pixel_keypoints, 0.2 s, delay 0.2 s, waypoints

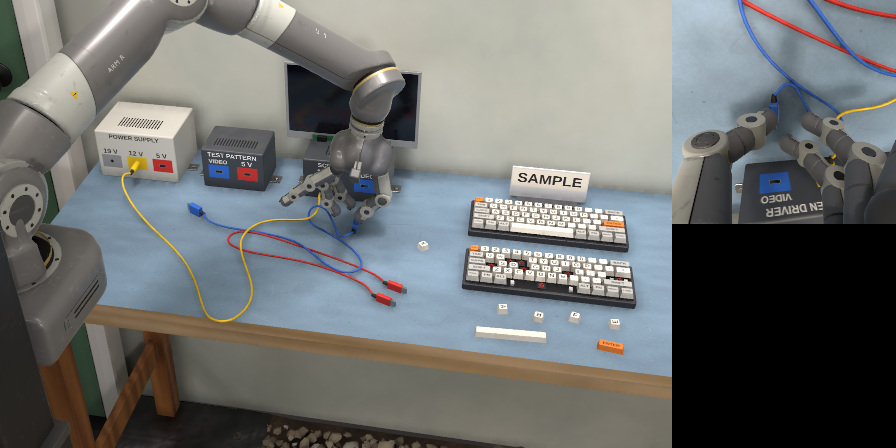R 29 -27 1666, -13 79 60, -97 -23 9, 24, tips 0 -19 176, 30 121 160, 0 29 178, -30 6 175. Camera 1822, 0 -81 -58

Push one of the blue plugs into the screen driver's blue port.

R524404502526487502503479502t500500500i500500500m500500501r500500500
